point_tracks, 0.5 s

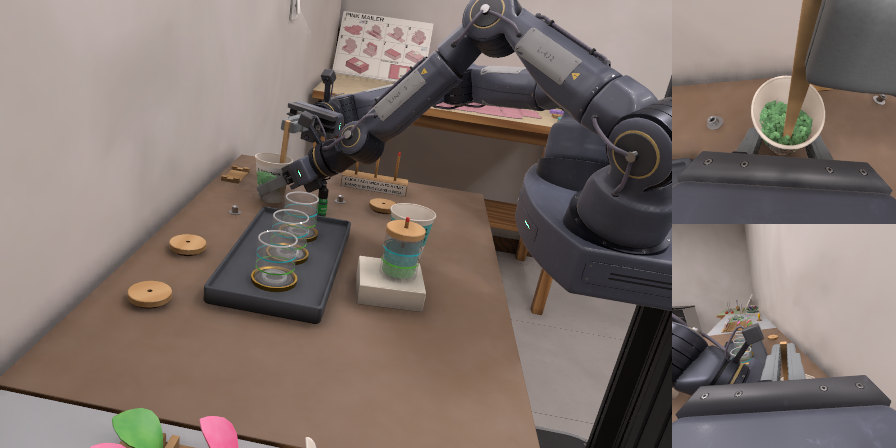R -90 -194 1213, -45 28 -85, -87 -33 36, 9. L -133 -79 1261, -81 33 49, 40 -31 86, 52. Base. Camera 462, 12 -91 -39
0: (318.5, 117.0, 1.315)
1: (295.8, 126.9, 1.208)
2: (283.5, 122.9, 1.218)
10: (316.8, 162.6, 1.202)
11: (278.6, 180.2, 1.292)
12: (261.5, 189.2, 1.229)
base: (0.000, 0.000, 0.000)

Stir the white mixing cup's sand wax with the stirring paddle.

0: (318.9, 117.4, 1.316)
1: (294.6, 126.4, 1.210)
2: (286.0, 123.6, 1.217)
10: (316.6, 162.7, 1.201)
11: (278.1, 180.4, 1.290)
12: (261.6, 189.1, 1.230)
